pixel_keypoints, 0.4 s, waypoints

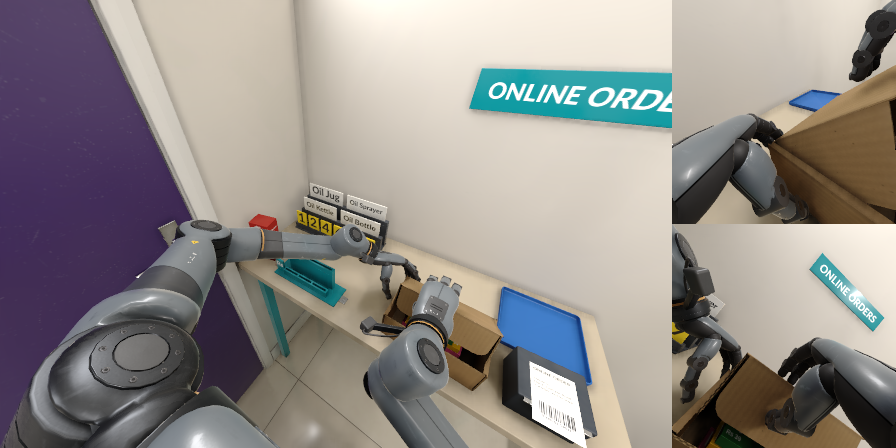R 215 176 510, 34 37 86, 49 -85 17, 47, tips 17 14 124, 26 77 124, 6 77 125, -15 78 121. L 194 188 663, 32 93 17, -90 36 -27, 79, tips 17 1 123, 28 -95 125, 6 -94 125, -17 -94 121. Base. Camera 611, 0 -80 -60

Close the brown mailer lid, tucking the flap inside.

R595602512587631506598596508t501503500i500500500m500500500r500500500 L553538500551603502576583498t500501501i500504501m500500500r500500500 B500500500
